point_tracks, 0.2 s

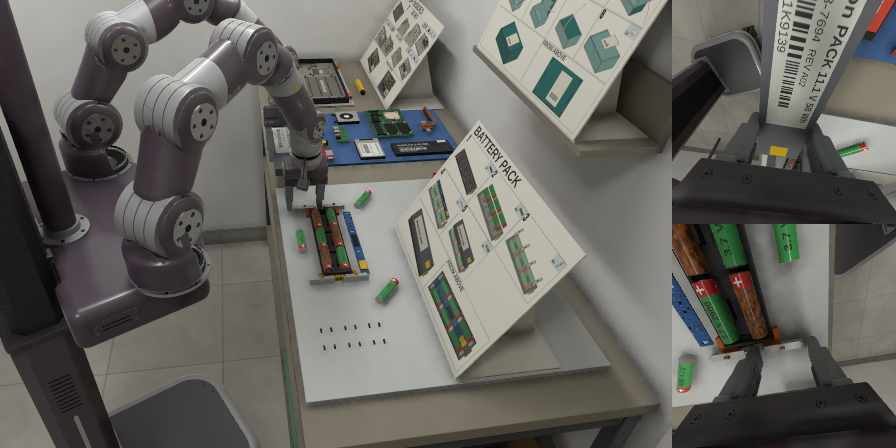R -74 -50 1284, -7 70 71, -98 7 -16, 59. L -123 -167 1348, 2 95 30, 99 -7 15, 59. Base. Camera 781, 4 -79 -61
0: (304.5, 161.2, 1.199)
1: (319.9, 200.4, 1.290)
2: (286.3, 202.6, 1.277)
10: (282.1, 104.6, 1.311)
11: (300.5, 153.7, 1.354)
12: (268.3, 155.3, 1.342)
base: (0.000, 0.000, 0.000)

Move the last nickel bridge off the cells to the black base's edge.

0: (304.7, 156.5, 1.192)
1: (320.2, 196.3, 1.284)
2: (286.4, 198.4, 1.271)
10: (282.1, 104.5, 1.311)
11: (298.5, 153.8, 1.353)
12: (270.4, 155.2, 1.342)
